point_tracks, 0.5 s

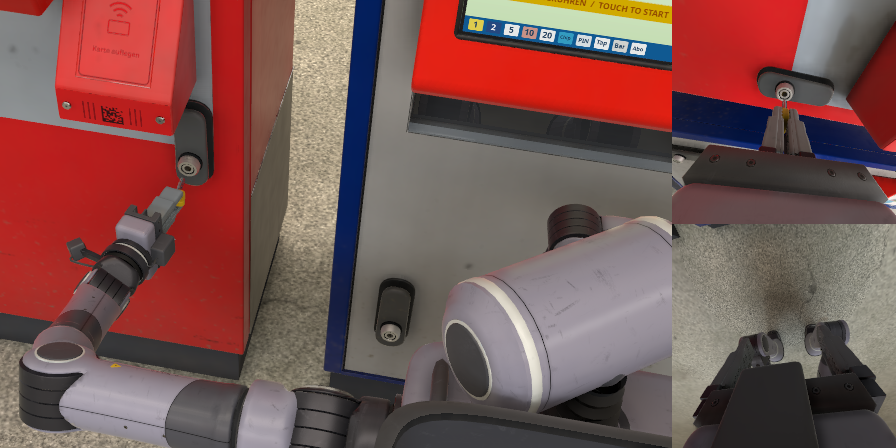R 267 160 1414, -6 70 71, 98 16 -7, 94. L -245 -35 1612, 35 -64 68, 5 -71 -70, 9. Camera 1750, 6 -70 -71
0: (558.1, 285.4, 1.328)
1: (495.5, 338.1, 1.418)
2: (582.4, 353.1, 1.410)
10: (132.0, 252.6, 1.530)
11: (170.0, 192.4, 1.602)
12: (171.0, 206.5, 1.622)

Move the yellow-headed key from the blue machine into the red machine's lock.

0: (558.1, 285.3, 1.328)
1: (495.6, 338.1, 1.418)
2: (582.5, 353.1, 1.410)
10: (136.4, 244.9, 1.541)
11: (174.2, 187.7, 1.616)
12: (174.9, 197.5, 1.630)
